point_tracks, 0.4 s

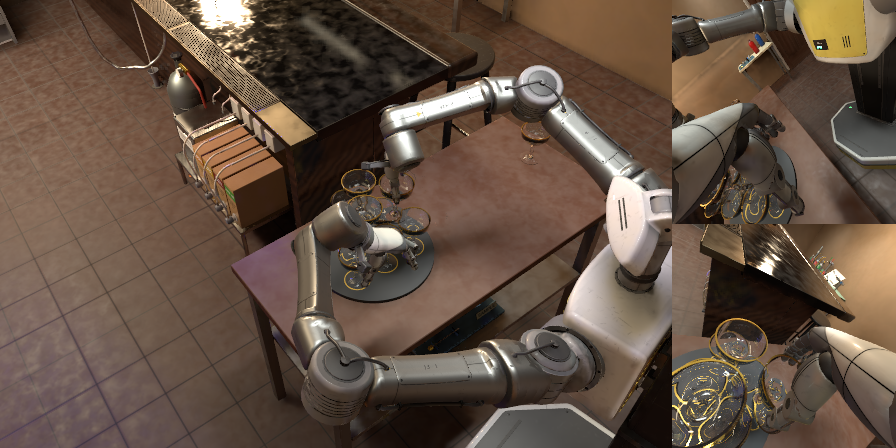R 148 -99 1602, 5 68 73, 2 -73 68, 81, tips 11 2 134, 25 98 136, 7 100 135, -11 98 131. L 119 110 1380, 5 68 73, -87 39 -30, 103, tips 9 8 134, 25 -111 135, 7 -111 135, -11 -112 131. Base. Camera 1368, -5 -68 -73
0: (393.0, 148.6, 1.514)
1: (393.3, 198.3, 1.567)
2: (391.5, 171.3, 1.636)
3: (0.011, 0.002, 0.134)
4: (0.025, 0.098, 0.136)
5: (0.007, 0.100, 0.135)
6: (-0.011, 0.098, 0.131)
10: (389.2, 236.5, 1.293)
11: (364.7, 284.1, 1.362)
12: (411.8, 261.3, 1.399)
13: (0.009, 0.008, 0.134)
14: (0.025, -0.111, 0.135)
15: (0.007, -0.111, 0.135)
16: (-0.011, -0.112, 0.131)
base: (0.000, 0.000, 0.000)

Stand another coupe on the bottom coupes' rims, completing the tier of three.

0: (391.3, 151.3, 1.518)
1: (391.5, 198.7, 1.576)
2: (390.0, 175.6, 1.635)
3: (0.003, 0.014, 0.134)
4: (0.025, 0.097, 0.137)
5: (0.007, 0.090, 0.135)
6: (-0.010, 0.096, 0.131)
10: (389.1, 236.6, 1.292)
11: (364.6, 284.2, 1.362)
12: (411.7, 261.4, 1.398)
14: (0.025, -0.111, 0.136)
